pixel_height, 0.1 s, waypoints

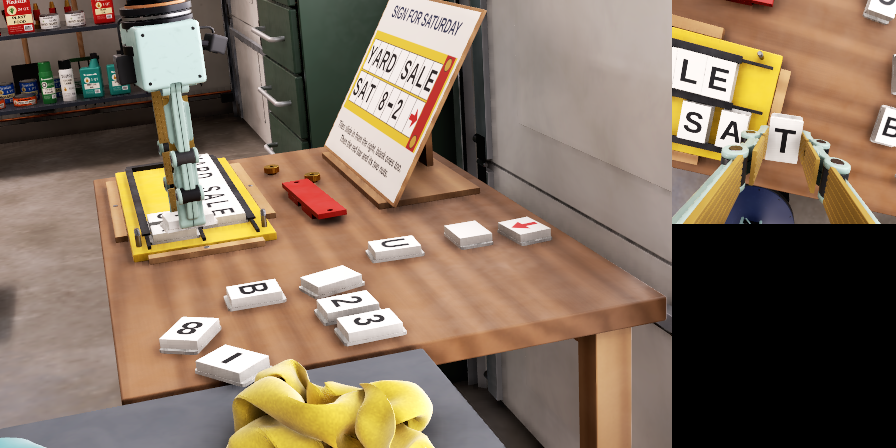R -233 375 1316, 2 100 -1, 35 -2 -94, 43. Camera 456, -3 30 95, 100 9 0

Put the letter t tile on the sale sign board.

R174214064501511502490
